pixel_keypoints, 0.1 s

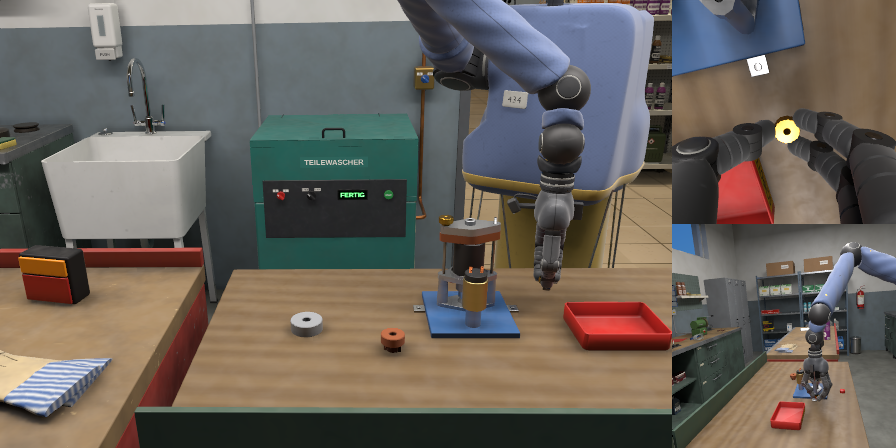R 414 101 1192, 2 94 34, 30 -33 89, 13, tips 0 -19 176, 15 18 178, -15 15 177. Base. Camera 578, -2 -94 -34

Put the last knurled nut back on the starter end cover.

R718456486713547492709541483t500515494i500487496m500489496 B500500500
